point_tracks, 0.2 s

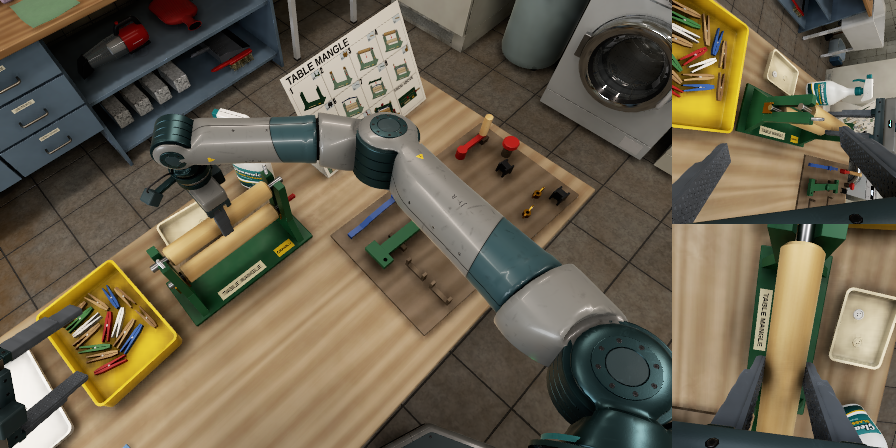R -248 -5 919, 4 49 87, -66 -64 39, 43. L -429 202 702, 28 -35 89, 17 -90 -41, 128. Base. Camera 994, -4 -49 -87
0: (201.5, 189.0, 0.814)
1: (227.2, 230.1, 0.906)
2: (210.9, 211.1, 0.931)
10: (1.7, 399.5, 0.595)
11: (69.1, 309.7, 0.672)
12: (76.4, 380.5, 0.732)
base: (0.000, 0.000, 0.000)

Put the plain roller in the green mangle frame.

0: (207.1, 199.3, 0.845)
1: (230.2, 236.5, 0.939)
2: (216.7, 220.8, 0.960)
10: (1.5, 399.6, 0.595)
11: (68.9, 309.8, 0.672)
12: (76.3, 380.6, 0.732)
